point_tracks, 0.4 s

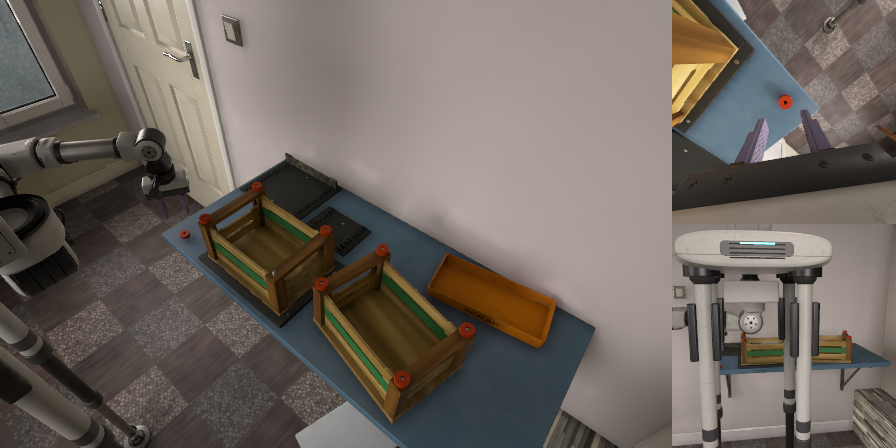R -459 -37 1127, 0 72 70, -95 22 -23, 46. Base. Camera 873, 1 -71 -70
0: (162.6, 176.9, 1.043)
1: (187.3, 207.8, 1.134)
2: (163.3, 212.7, 1.119)
base: (0.000, 0.000, 0.000)

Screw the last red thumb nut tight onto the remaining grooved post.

0: (167.2, 191.1, 1.082)
1: (190.0, 218.0, 1.179)
2: (168.0, 226.5, 1.153)
